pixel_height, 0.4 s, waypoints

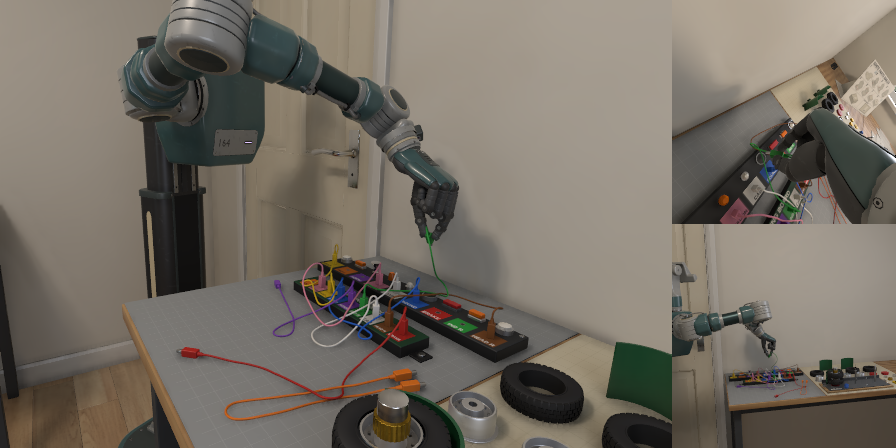R 165 161 700, -5 100 -7, 81 0 -59, 0, tips 16 37 124, 16 58 126, 7 45 65, -10 42 58, -21 41 52. Base. Camera 293, 1 21 98, 100 -3 0

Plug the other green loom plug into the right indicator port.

R449238130476483515500t501514495i502487495m500500499r500501499l500500499 B500500500
